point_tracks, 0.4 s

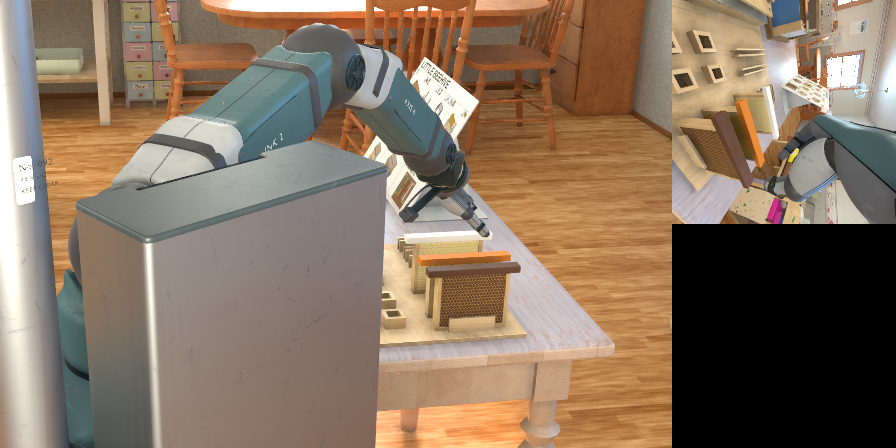R 229 0 1658, 63 67 40, -19 -36 91, 18, tips 15 24 125, 16 70 125, 7 44 74. Base. Camera 804, 2 -93 -37
0: (432.7, 172.0, 1.610)
1: (480.1, 227.4, 1.640)
2: (472.7, 218.9, 1.675)
3: (0.015, 0.024, 0.125)
4: (0.016, 0.070, 0.125)
5: (0.007, 0.044, 0.074)
base: (0.000, 0.000, 0.000)

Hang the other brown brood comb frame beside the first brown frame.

0: (428.6, 211.7, 1.638)
1: (474.8, 265.6, 1.670)
2: (467.6, 256.4, 1.704)
3: (0.016, 0.024, 0.125)
4: (0.015, 0.070, 0.125)
5: (0.006, 0.043, 0.073)
